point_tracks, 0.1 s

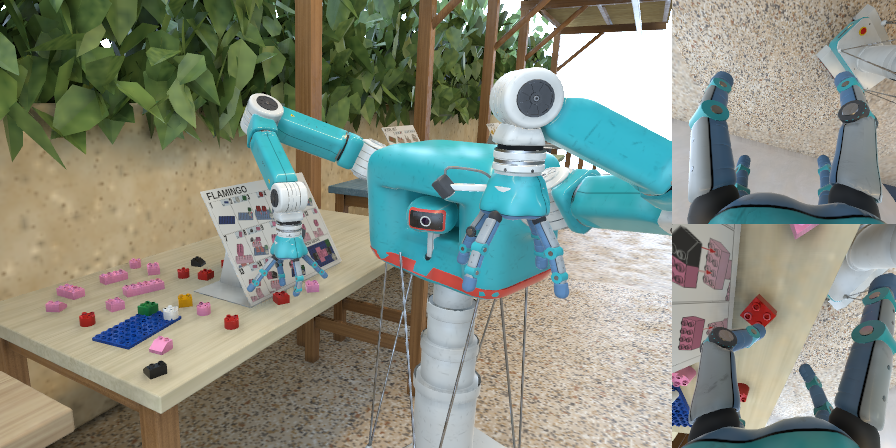R -110 147 1186, -2 97 23, 51 21 -83, 57, tips 0 -35 123, 96 0 109, 0 35 123, -96 0 109. L 219 60 640, -1 97 24, -58 -20 79, 126, tips 0 73 123, 73 0 123, 0 -73 123, -73 0 123. Base. Camera 482, 1 -97 -24
0: (288.0, 236.1, 1.158)
1: (281.2, 280.2, 1.218)
2: (295.4, 290.5, 1.154)
3: (0.000, -0.035, 0.123)
4: (0.096, 0.000, 0.109)
5: (0.000, 0.035, 0.123)
6: (-0.096, 0.000, 0.109)
10: (516.1, 176.8, 0.612)
11: (462.4, 255.8, 0.698)
12: (560.3, 287.9, 0.583)
13: (0.000, 0.073, 0.123)
14: (0.073, 0.000, 0.123)
15: (0.000, -0.073, 0.123)
16: (-0.073, 0.000, 0.123)
base: (0.000, 0.000, 0.000)

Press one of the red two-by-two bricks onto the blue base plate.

0: (283.5, 234.3, 1.178)
1: (278.0, 278.3, 1.235)
2: (289.8, 287.2, 1.177)
3: (0.000, -0.031, 0.123)
4: (0.096, 0.000, 0.108)
5: (0.000, 0.031, 0.123)
6: (-0.096, 0.000, 0.108)
10: (516.2, 177.1, 0.611)
11: (462.5, 256.1, 0.698)
12: (560.5, 288.3, 0.582)
